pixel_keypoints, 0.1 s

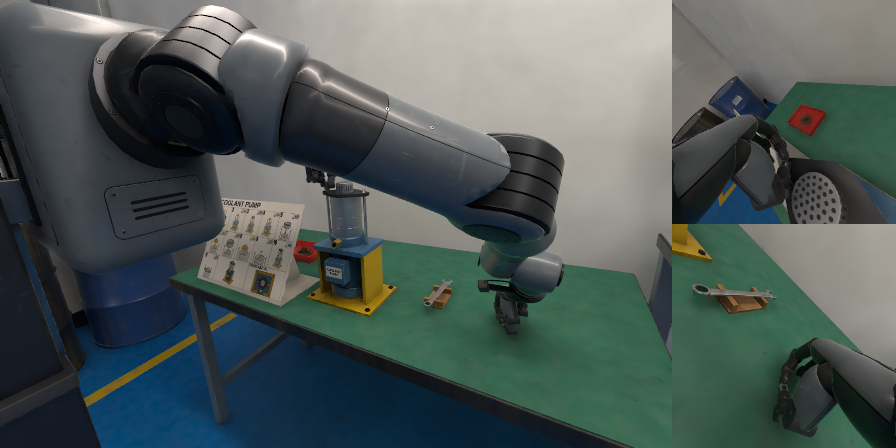R 395 239 727, 8 96 27, 28 -28 92, 1, tips 18 33 107, 25 57 108, 6 45 64, -14 43 56. L -28 -97 881, 9 96 27, 54 18 -82, 0, tips 17 -34 108, 25 -58 110, 6 -44 74, -13 -40 66. Base. Camera 456, -8 -96 -27

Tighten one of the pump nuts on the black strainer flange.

R672583500669656505667650496t500506498i499493497m500500500r500500500 L484383499491448498487447498t501498498i500505497m500501499r500500499 B500500500
